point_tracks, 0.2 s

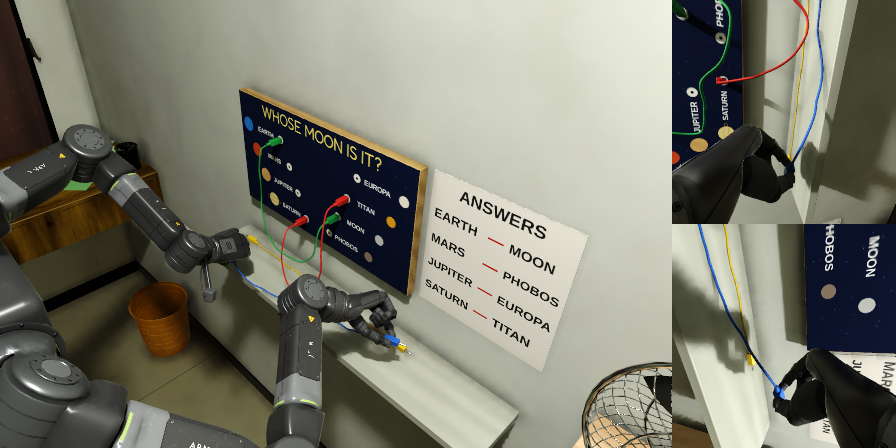R 104 226 1042, 64 75 18, 46 -56 69, 1, tips 15 35 124, 16 59 125, 7 44 64, -10 41 57, -22 41 52. L -260 85 1315, -23 22 95, -91 29 -29, 0, tips 15 -36 124, 18 -58 125, 7 -44 64, -10 -41 57, -21 -40 52. Base. Camera 1695, 0 -82 -57
0: (349.0, 292.5, 1.021)
1: (385.1, 339.7, 1.035)
2: (389.2, 332.2, 1.049)
3: (0.015, 0.035, 0.124)
4: (0.016, 0.059, 0.125)
5: (0.007, 0.044, 0.064)
6: (-0.010, 0.041, 0.057)
7: (-0.022, 0.041, 0.052)
10: (234.2, 248.6, 1.201)
11: (227.9, 257.9, 1.312)
12: (235.7, 255.4, 1.318)
13: (0.015, -0.036, 0.124)
14: (0.018, -0.058, 0.125)
15: (0.007, -0.044, 0.064)
16: (-0.010, -0.041, 0.057)
17: (-0.021, -0.040, 0.052)
base: (0.000, 0.000, 0.000)

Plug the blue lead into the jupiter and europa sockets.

0: (339.0, 279.9, 1.000)
1: (378.4, 323.7, 1.024)
2: (381.0, 316.3, 1.039)
3: (0.016, 0.043, 0.122)
4: (0.017, 0.052, 0.123)
5: (0.007, 0.045, 0.063)
6: (-0.010, 0.042, 0.057)
7: (-0.021, 0.042, 0.052)
10: (222.9, 246.8, 1.167)
11: (223.4, 255.4, 1.282)
12: (231.5, 253.6, 1.285)
13: (0.018, -0.051, 0.119)
14: (0.019, -0.042, 0.119)
15: (0.007, -0.045, 0.062)
16: (-0.010, -0.042, 0.057)
